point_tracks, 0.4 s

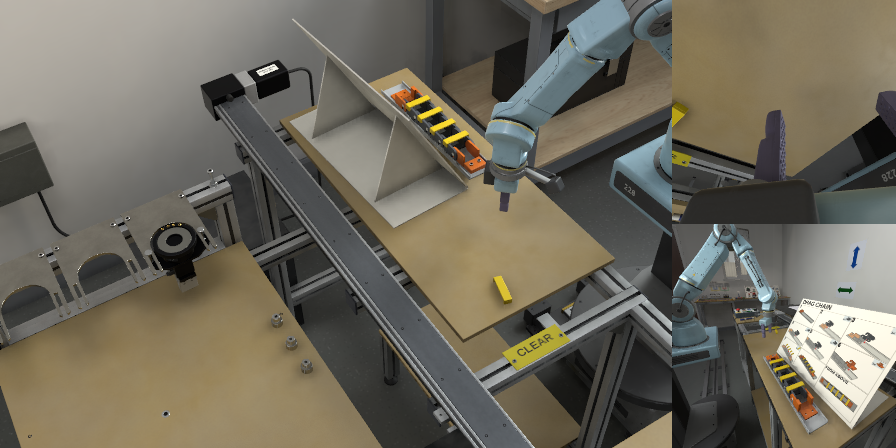R 328 -40 1652, 7 68 73, 26 -71 65, 68. Base. Camera 1272, -7 -68 -73
0: (508.5, 156.8, 1.565)
1: (500.5, 218.6, 1.624)
2: (506.4, 186.9, 1.681)
base: (0.000, 0.000, 0.000)

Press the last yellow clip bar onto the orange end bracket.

0: (516.8, 203.8, 1.484)
1: (515.6, 267.4, 1.541)
2: (507.1, 231.7, 1.602)
